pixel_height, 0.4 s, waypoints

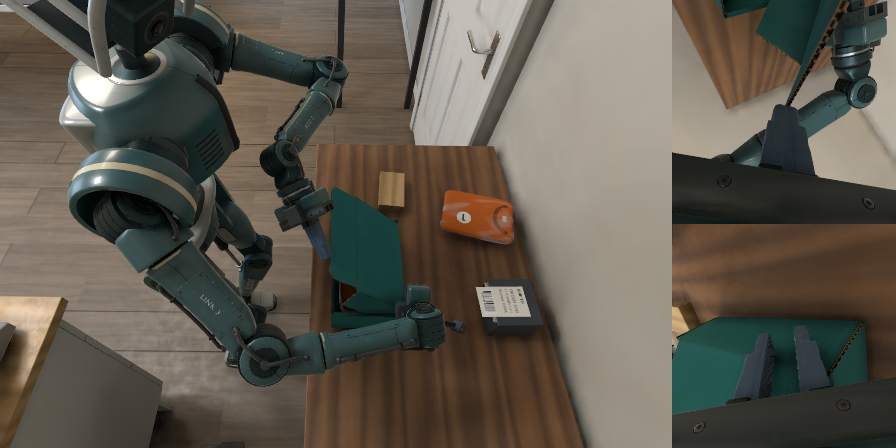R 189 881 366, 4 81 59, -3 59 -81, 20. L -12 698 392, 44 57 -70, 79 -62 -1, 0. Base. Camera 959, 1 83 55, 100 -1 0

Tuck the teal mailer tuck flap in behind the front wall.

R409300077500500500499 L323256244501498492500 B500500500
